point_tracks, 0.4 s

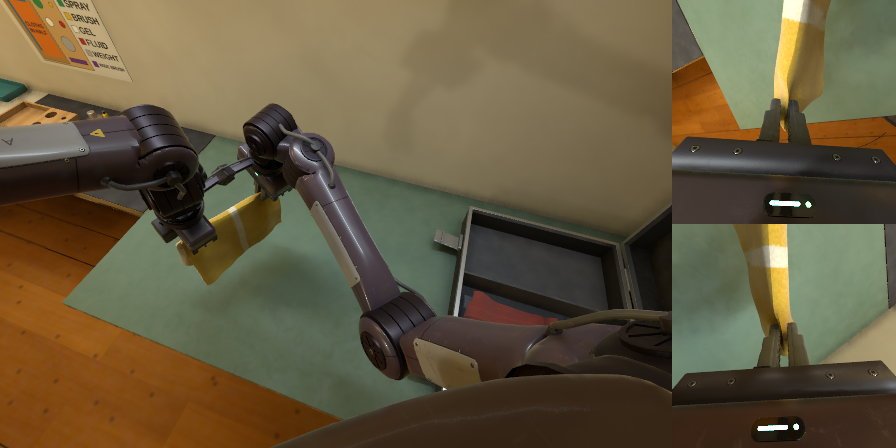R -156 -68 699, -26 36 89, -65 -75 11, 8. L -274 24 625, -27 36 89, 66 75 -10, 8. Base. Head -20 52. Camera 761, 0 -61 -79
0: (265.7, 161.0, 0.592)
1: (265.7, 195.8, 0.698)
2: (257.4, 186.1, 0.701)
10: (180.9, 210.8, 0.517)
11: (195.0, 241.2, 0.623)
12: (185.9, 230.1, 0.626)
base: (0.000, 0.000, 0.000)
head: (-0.350, 0.908)

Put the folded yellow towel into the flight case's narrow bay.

0: (265.8, 160.6, 0.593)
1: (265.1, 194.7, 0.699)
2: (258.0, 186.3, 0.702)
10: (181.1, 210.8, 0.518)
11: (194.4, 240.5, 0.624)
12: (186.4, 230.7, 0.626)
base: (0.009, -0.003, -0.092)
